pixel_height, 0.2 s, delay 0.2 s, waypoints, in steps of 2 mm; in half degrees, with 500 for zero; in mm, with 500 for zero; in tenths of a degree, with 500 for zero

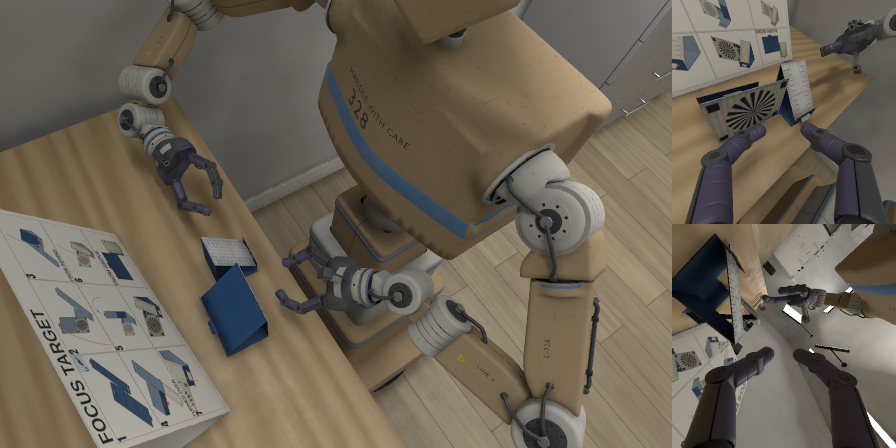R -141 803 484, 66 -5 -75, 51 -71 49, 22, tips 0 -20 146, 0 18 147. L 3 858 364, -82 51 27, 14 -28 95, 40, tips 0 27 146, 0 -29 147. Base. Camera 1764, 9 87 49, 99 -11 0

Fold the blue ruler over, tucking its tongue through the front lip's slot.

R204183502485500487501t500500500i500501500 L294285465500500500499t500500500i500501499 B500500500
